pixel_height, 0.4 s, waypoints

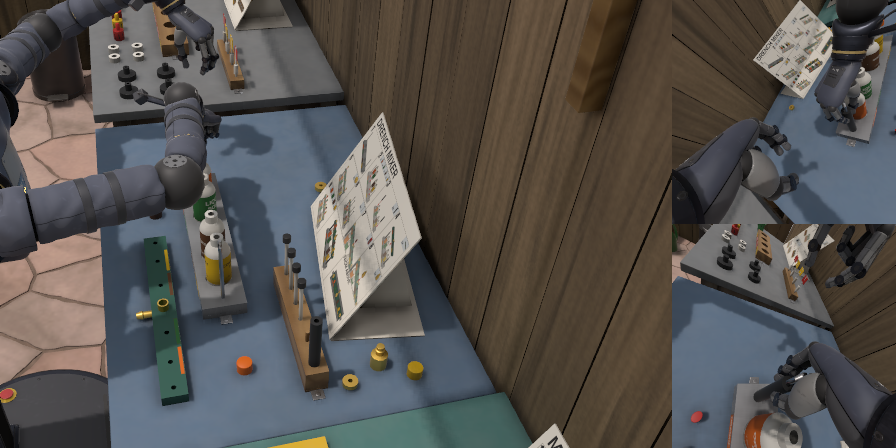R -273 1005 1451, -4 100 1, 22 0 97, 12, tips 17 29 125, 24 57 126, 6 56 126, -10 43 56, -22 42 51. L -290 878 1613, 0 100 0, -92 0 39, 35, tips 15 -22 124, 24 -72 126, 6 -72 125, -10 -40 66, -21 -39 60. Base. Camera 1129, 3 64 77, 100 -5 0

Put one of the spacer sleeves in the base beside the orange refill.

R196146127500500500505t500497500i501503500m500503500r500500500l500500500 L194065251t500500500i500500500m500500500r500500500l500499499 B500500500
